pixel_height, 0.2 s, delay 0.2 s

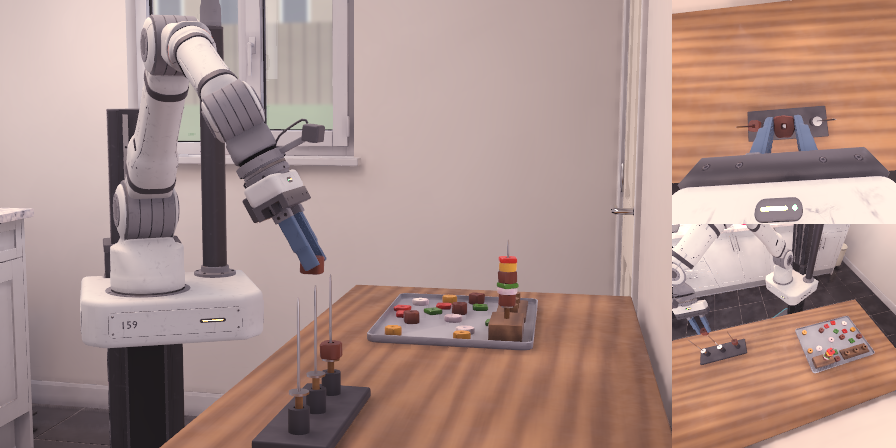R -32 204 1277, 48 87 -11, -24 0 -97, 29. Base. Camera 432, 0 12 99, 100 0 0

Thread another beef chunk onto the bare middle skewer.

R315275204500500499498 B500500500
